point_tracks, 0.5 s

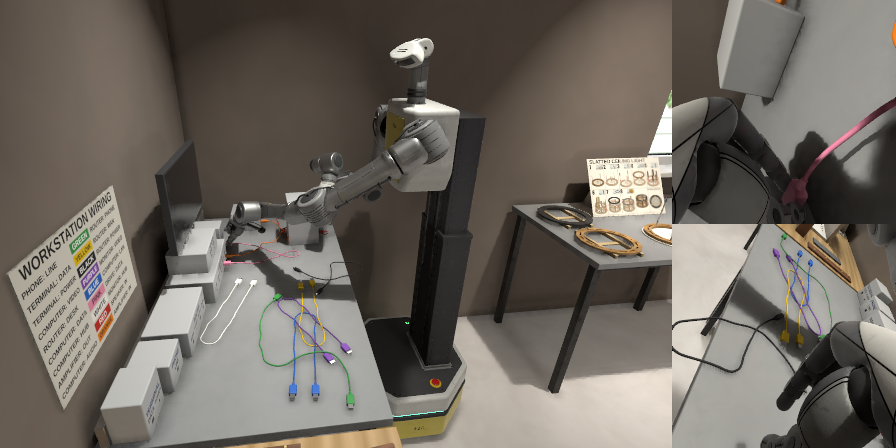R -35 -20 1546, -10 90 43, -13 42 -90, 12, tips 15 31 134, 16 71 135, 7 46 80, -11 43 71. L -445 74 1580, -57 78 27, 14 42 -90, 5, tips 16 -36 133, 17 -65 135, 7 -49 66, -12 -47 60. Base. Camera 776, 1 -91 -42
0: (329.0, 190.4, 1.495)
1: (326.9, 216.5, 1.560)
2: (325.7, 219.7, 1.532)
3: (0.015, 0.031, 0.134)
4: (0.016, 0.071, 0.135)
5: (0.007, 0.046, 0.080)
6: (-0.011, 0.043, 0.071)
10: (241.9, 218.3, 1.547)
11: (227.0, 242.3, 1.569)
12: (227.7, 239.5, 1.591)
13: (0.016, -0.036, 0.133)
14: (0.017, -0.065, 0.135)
15: (0.007, -0.049, 0.066)
16: (-0.012, -0.047, 0.060)
base: (0.000, 0.000, 0.000)

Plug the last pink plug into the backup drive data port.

0: (329.1, 190.3, 1.495)
1: (327.0, 216.5, 1.560)
2: (325.8, 219.7, 1.531)
3: (0.015, 0.030, 0.134)
4: (0.017, 0.071, 0.135)
5: (0.007, 0.047, 0.079)
10: (239.6, 218.9, 1.545)
11: (224.2, 242.5, 1.567)
12: (224.8, 240.2, 1.585)
13: (0.020, -0.072, 0.117)
14: (0.024, -0.029, 0.116)
15: (0.007, -0.049, 0.067)
16: (-0.012, -0.046, 0.061)
